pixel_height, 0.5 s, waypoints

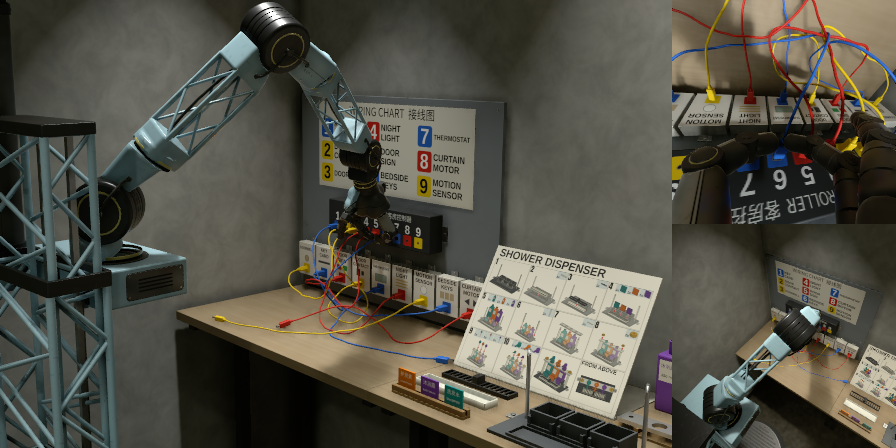R 102 473 2296, 15 88 45, -74 -21 64, 5, tips 0 -18 158, 30 95 176, 0 10 162, -30 96 176. Base. Camera 700, 0 18 98, 100 0 0

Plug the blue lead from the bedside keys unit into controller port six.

R371238226501499500521t500492499i500529480m500513497r500528481 B500500500
